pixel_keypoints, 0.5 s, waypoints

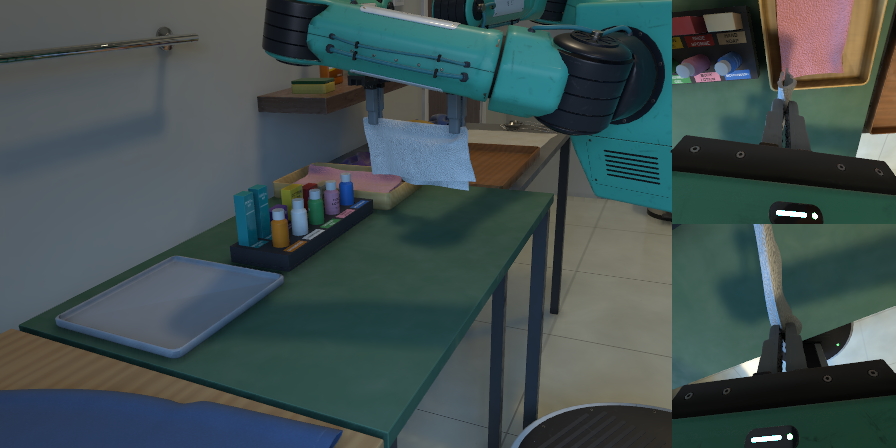R 227 -183 1178, 6 94 33, 68 -28 68, 5. L 83 -221 1311, 6 94 33, 68 -28 68, 4. Base. Camera 1173, -6 -94 -33

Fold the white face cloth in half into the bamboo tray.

R591253543588348543594345540 L508251529513336527507339530 B500500500
